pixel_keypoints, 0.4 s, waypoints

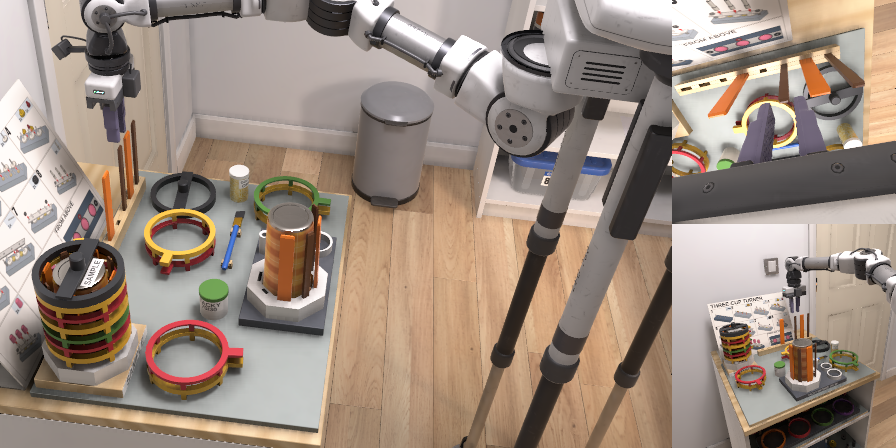R -373 -159 1378, -8 77 64, 10 -63 77, 21. Base. Camera 1005, 8 -76 -64

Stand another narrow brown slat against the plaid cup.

R276299519278400519286379518 B500500500
